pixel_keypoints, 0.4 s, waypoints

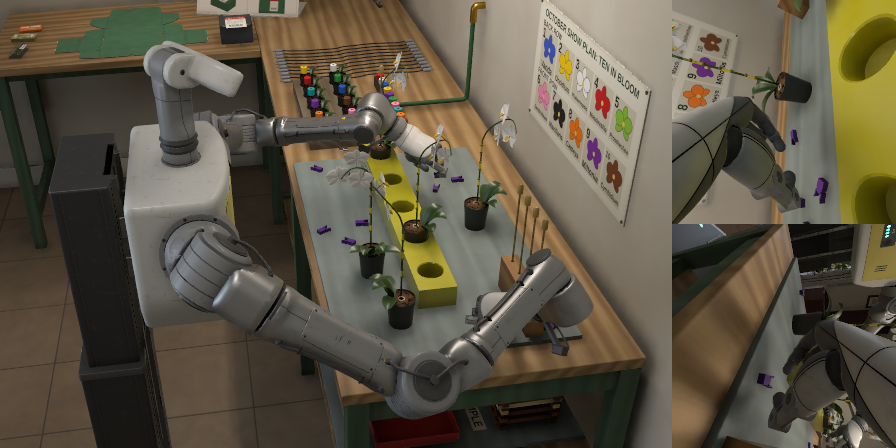R 319 198 1745, 5 21 98, -100 -2 5, 15, tips 16 29 122, 18 72 123, 7 47 81, -11 43 72. L 251 -131 2170, 45 48 75, -72 -30 62, 17, tips 16 -26 122, 18 -70 123, 7 -47 80, -11 -44 71. Base. Camera 1163, -2 -84 -54

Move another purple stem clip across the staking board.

R662633500t500500500i499500500m500500500r500500500 L596386522594427521604430528t501495500i499498500m500499501r500500501 B500500500
